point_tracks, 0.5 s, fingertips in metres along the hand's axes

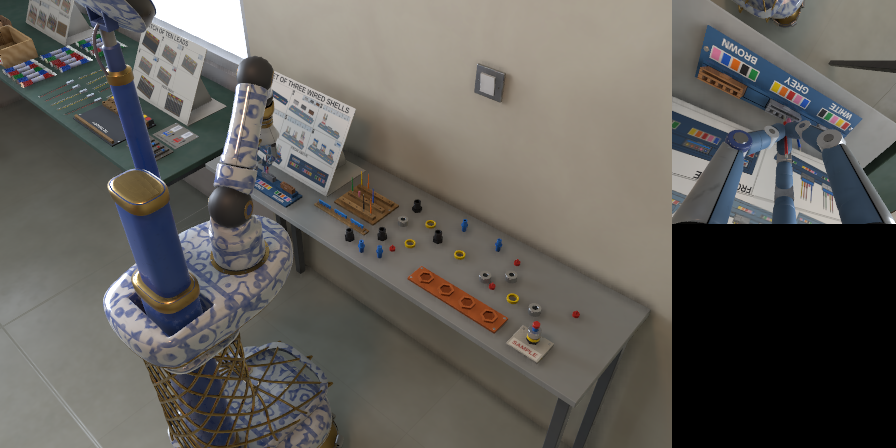R -227 -205 2128, 1 75 66, -71 -46 53, 0, tips 0 -6 146, 7 4 146, -7 4 146. Base. Camera 2099, -4 -75 -66
0: (263.6, 130.4, 2.049)
1: (268.5, 162.3, 2.122)
2: (264.5, 159.9, 2.133)
3 thumb: (0.000, -0.006, 0.146)
4 index: (0.007, 0.004, 0.146)
5 middle: (-0.007, 0.004, 0.146)
base: (0.000, 0.000, 0.000)

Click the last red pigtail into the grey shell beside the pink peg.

0: (264.0, 131.8, 2.054)
1: (268.8, 163.6, 2.127)
2: (264.9, 161.1, 2.138)
3 thumb: (0.000, 0.001, 0.142)
4 index: (-0.003, -0.001, 0.140)
5 middle: (0.004, -0.001, 0.140)
